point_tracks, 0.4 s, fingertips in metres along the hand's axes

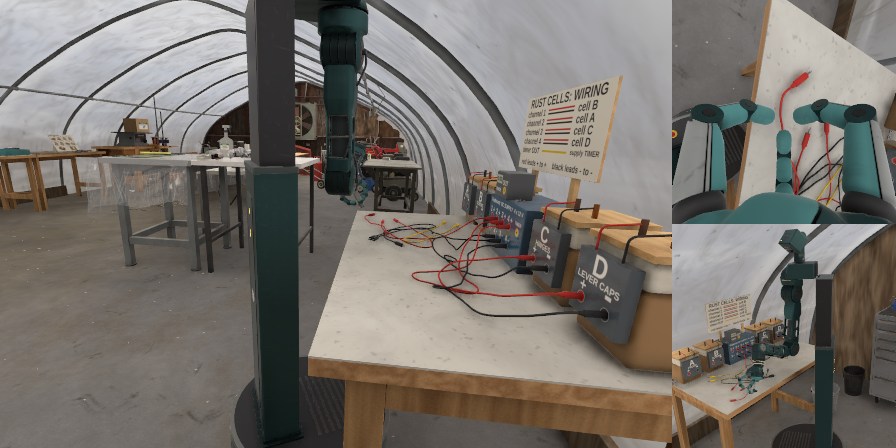R 99 -82 1382, 39 75 54, 89 -14 -44, 25, tips 0 -21 136, 18 10 137, -18 11 136. Base. Camera 327, 2 -97 -25
0: (348.4, 179.3, 1.317)
1: (354.0, 204.0, 1.392)
2: (364.0, 202.2, 1.372)
3 thumb: (0.000, -0.021, 0.136)
4 index: (0.018, 0.010, 0.137)
5 middle: (-0.018, 0.011, 0.136)
base: (0.000, 0.000, 0.000)

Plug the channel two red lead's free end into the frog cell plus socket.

0: (347.7, 179.2, 1.316)
1: (353.5, 203.8, 1.392)
2: (363.5, 202.0, 1.372)
3 thumb: (0.000, -0.020, 0.136)
4 index: (0.019, 0.011, 0.137)
5 middle: (-0.019, 0.011, 0.136)
base: (0.004, 0.000, -0.016)
